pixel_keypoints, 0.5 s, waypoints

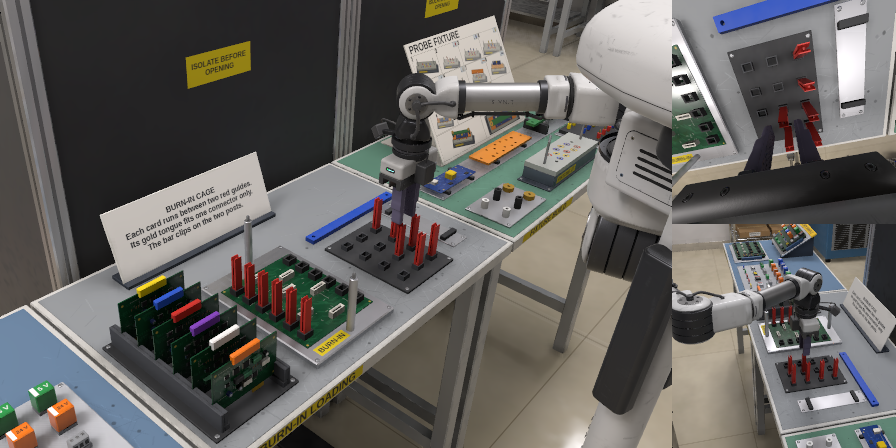R 124 -21 1255, -4 86 52, 65 -37 66, 29. Base. Camera 737, 5 -85 -52

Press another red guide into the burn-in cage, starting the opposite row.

R572407506557502506572487506 B501500500
